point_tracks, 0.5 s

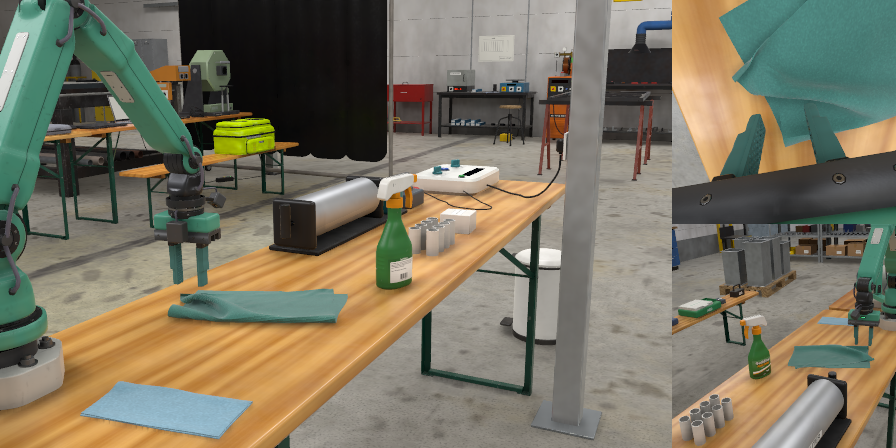R -268 99 1297, 1 98 22, 95 6 -32, 40. Camera 435, -1 -98 -22
0: (185.5, 213.2, 1.271)
1: (175.1, 275.7, 1.307)
2: (203.8, 278.4, 1.288)

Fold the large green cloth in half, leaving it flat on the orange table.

0: (181.6, 218.2, 1.268)
1: (175.5, 281.1, 1.301)
2: (195.8, 283.0, 1.288)
